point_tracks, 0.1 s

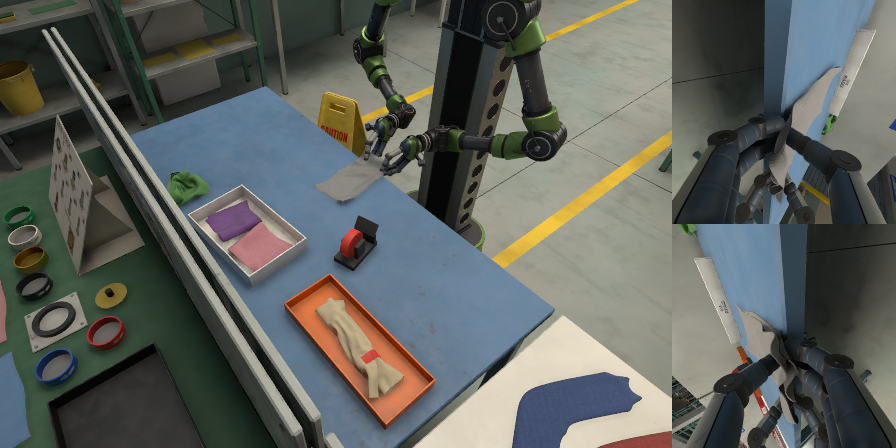R 116 -241 1521, -49 87 -10, 45 34 82, 0, tips 0 -6 147, 12 8 148, -12 6 148. L 167 -191 1470, -78 60 18, -45 -34 -83, 0, tips 0 5 142, 12 -8 144, -12 -8 144. Base. Camera 944, -3 -69 -72
0: (382.9, 128.1, 1.533)
1: (366.0, 154.9, 1.513)
2: (368.1, 157.6, 1.529)
3: (0.000, -0.006, 0.147)
4: (0.012, 0.008, 0.148)
5: (-0.012, 0.006, 0.148)
10: (410.9, 146.6, 1.449)
11: (381.9, 167.0, 1.462)
12: (383.9, 169.6, 1.479)
13: (0.000, 0.005, 0.142)
14: (0.012, -0.008, 0.144)
15: (-0.012, -0.008, 0.144)
base: (0.000, 0.000, 0.000)

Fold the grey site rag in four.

0: (380.2, 123.6, 1.510)
1: (364.5, 152.5, 1.498)
2: (367.0, 154.8, 1.515)
3: (0.000, 0.011, 0.137)
4: (0.012, -0.008, 0.141)
5: (-0.012, -0.007, 0.142)
10: (408.6, 141.8, 1.427)
11: (380.5, 164.5, 1.449)
12: (382.9, 166.6, 1.465)
13: (0.000, -0.003, 0.138)
14: (0.012, 0.000, 0.141)
15: (-0.012, 0.000, 0.141)
